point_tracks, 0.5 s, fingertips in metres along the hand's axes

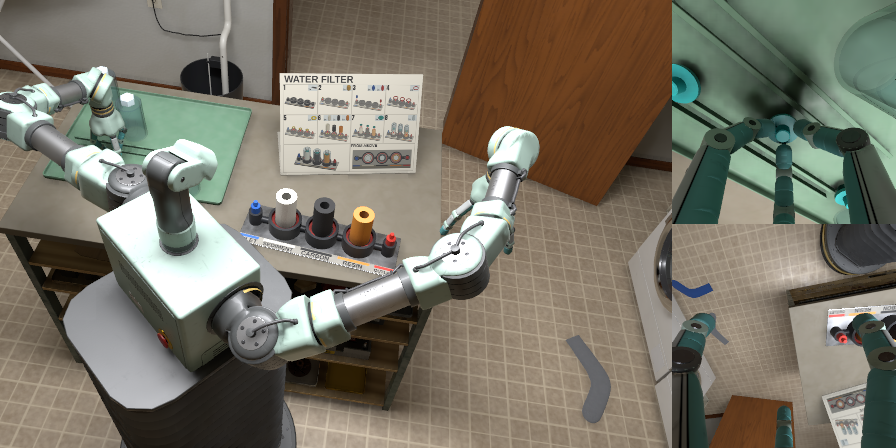R 319 4 1324, -9 62 78, -67 -61 41, 142, tips 0 -82 147, 71 41 147, -71 41 147. L -654 -217 1749, -9 63 77, 45 -67 59, 23, tips 0 20 147, 17 -10 147, -17 -10 147. Base. Camera 1321, 9 -62 -78
0: (494.2, 188.7, 1.231)
1: (506.8, 247.5, 1.291)
2: (450.6, 202.8, 1.358)
3 thumb: (0.000, -0.082, 0.147)
4 index: (0.071, 0.041, 0.147)
5 middle: (-0.071, 0.041, 0.147)
10: (104.6, 118.2, 1.656)
11: (117.9, 144.9, 1.762)
12: (107.9, 153.6, 1.736)
13 thumb: (0.000, 0.020, 0.147)
14 index: (0.017, -0.010, 0.147)
15 middle: (-0.017, -0.010, 0.147)
base: (0.000, 0.000, 0.000)

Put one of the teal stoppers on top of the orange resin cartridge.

0: (494.1, 188.6, 1.231)
1: (506.8, 247.4, 1.291)
2: (450.5, 202.8, 1.358)
10: (104.5, 118.1, 1.656)
11: (115.2, 147.2, 1.755)
12: (110.6, 151.2, 1.743)
13 thumb: (0.000, 0.011, 0.147)
14 index: (0.010, -0.006, 0.146)
15 middle: (-0.010, -0.006, 0.147)
